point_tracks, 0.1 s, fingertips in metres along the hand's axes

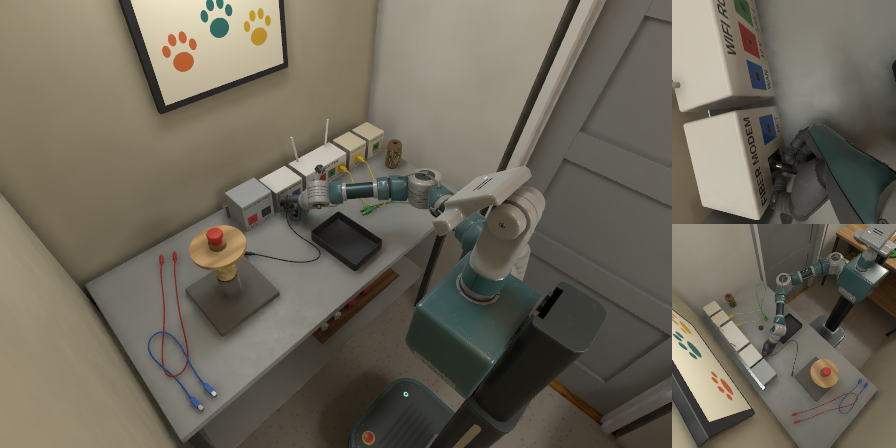R -189 -70 1333, -91 -3 42, 37 39 84, 12, tips 17 27 107, 18 64 108, 6 43 73, -10 40 65, -21 39 59. Base. Camera 961, 2 -69 -73
0: (311.5, 203.5, 1.282)
1: (279.4, 201.3, 1.319)
2: (283.8, 205.2, 1.346)
3 thumb: (0.017, 0.027, 0.107)
4 index: (0.018, 0.064, 0.108)
5 middle: (0.006, 0.043, 0.073)
6 ring: (-0.010, 0.040, 0.065)
7 little: (-0.021, 0.039, 0.059)
base: (0.000, 0.000, 0.000)

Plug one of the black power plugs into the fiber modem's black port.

0: (314.3, 205.1, 1.277)
1: (282.1, 203.0, 1.315)
2: (286.2, 206.7, 1.340)
3 thumb: (0.017, 0.029, 0.107)
4 index: (0.017, 0.065, 0.108)
5 middle: (0.006, 0.043, 0.075)
